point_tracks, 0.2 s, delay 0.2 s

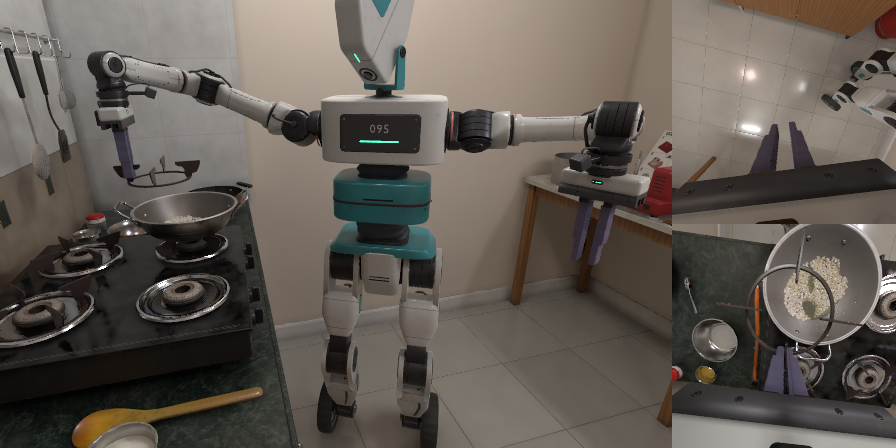R -534 -132 1019, 2 93 36, 24 35 -91, 3. L 490 61 775, 2 93 36, -60 -28 75, 20. Base. Camera 545, -2 -93 -36
0: (118.3, 124.5, 0.976)
1: (129.4, 171.0, 1.030)
2: (127.3, 173.1, 1.009)
10: (598.1, 195.5, 0.732)
11: (573.8, 250.8, 0.790)
12: (595.7, 257.6, 0.760)
base: (0.000, 0.000, 0.000)

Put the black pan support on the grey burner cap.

0: (118.2, 124.1, 0.976)
1: (129.3, 170.8, 1.028)
2: (127.5, 172.6, 1.010)
10: (598.2, 195.5, 0.732)
11: (573.9, 250.7, 0.790)
12: (595.8, 257.6, 0.760)
base: (0.000, 0.000, 0.219)
